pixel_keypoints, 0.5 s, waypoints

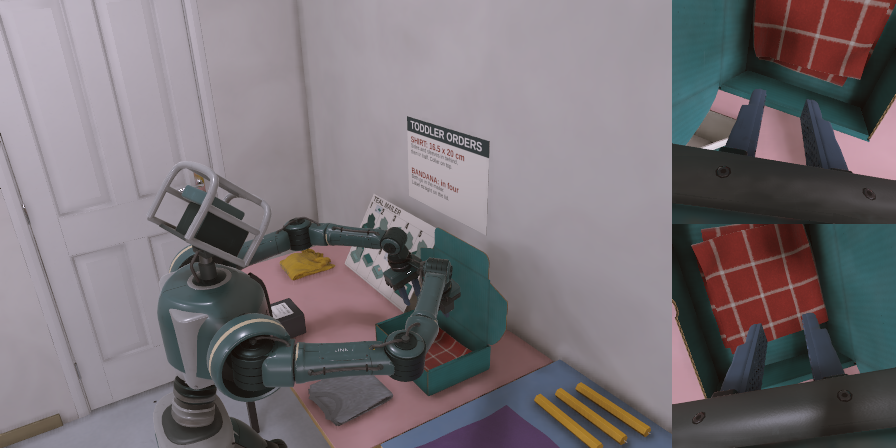R 286 256 1554, 16 67 73, 84 -48 26, 33. L 226 217 1664, 31 81 49, -83 48 -28, 32. Base. Camera 1055, -8 -91 -41

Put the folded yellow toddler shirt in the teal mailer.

R601599500594644500609629500 L565561500 B500542500
